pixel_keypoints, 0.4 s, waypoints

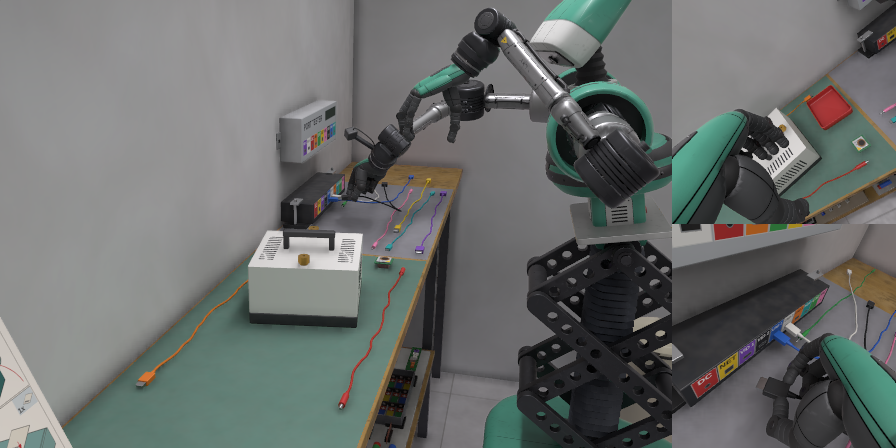R 34 -60 1770, -40 89 23, -12 -30 95, 7, tips 18 32 106, 18 61 108, 6 45 64, -10 43 57, -22 42 52. L 178 -168 1296, -1 95 30, 97 9 -24, 61, tips 15 -9 125, 21 -85 126, 4 -85 125, -12 -86 122, -27 -87 110. Base. Camera 538, 1 -95 -30

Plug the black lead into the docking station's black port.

R529401516511464526512460521t500504498i501495498m500500500r500500499l500500500 L597268500616367499571363501t500500500i500501500m500500500r500500500l500500500 B500500500
